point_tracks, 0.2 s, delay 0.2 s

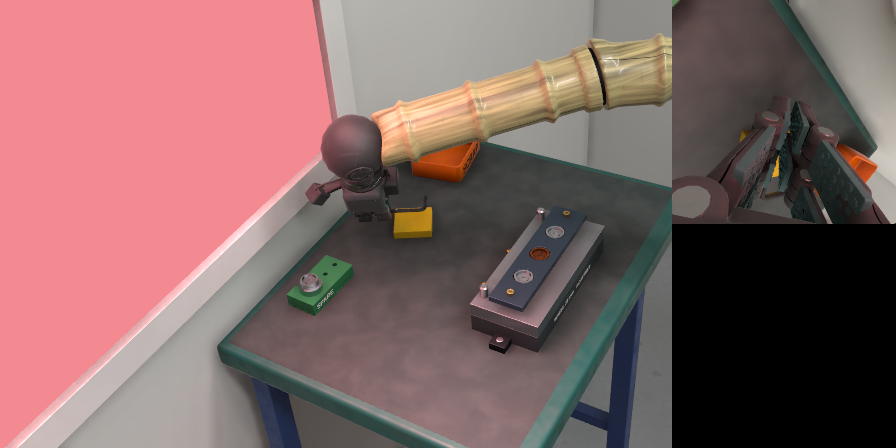R 60 -22 1447, 16 34 93, 1 -94 35, 4. Camera 1746, -13 -77 -62
0: (363.0, 178.9, 1.336)
1: (373.1, 215.8, 1.442)
2: (372.9, 201.6, 1.451)

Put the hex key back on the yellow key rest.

0: (364.1, 185.7, 1.344)
1: (373.6, 221.8, 1.451)
2: (373.5, 209.9, 1.458)
